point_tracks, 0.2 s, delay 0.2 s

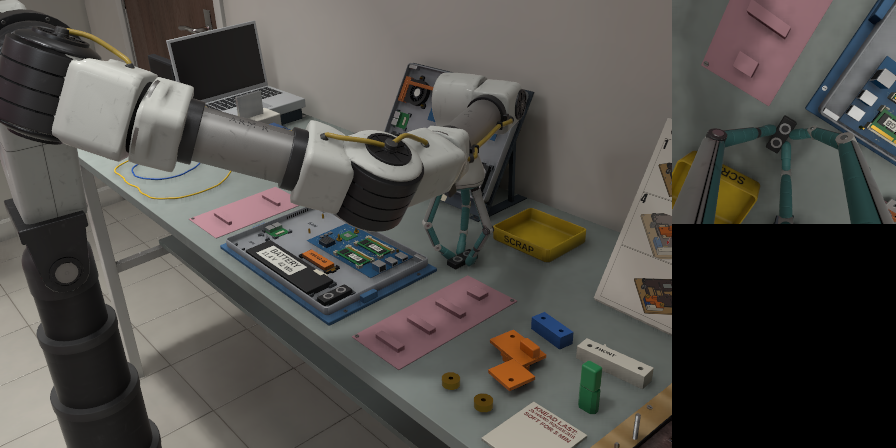R 221 56 1306, 8 88 46, -63 -31 71, 19, tips 0 -20 199, 9 10 196, -11 10 197. Base. Camera 680, -8 -88 -46
0: (458.9, 193.8, 1.251)
1: (467.6, 258.6, 1.292)
2: (451.0, 251.0, 1.320)
3: (0.000, -0.020, 0.199)
4: (0.009, 0.010, 0.196)
5: (-0.011, 0.010, 0.197)
base: (0.000, 0.000, 0.000)

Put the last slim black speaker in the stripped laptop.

0: (437.3, 171.5, 1.243)
1: (443.8, 236.1, 1.289)
2: (433.5, 231.6, 1.307)
3: (0.000, -0.010, 0.196)
4: (0.007, 0.002, 0.195)
5: (-0.008, 0.004, 0.196)
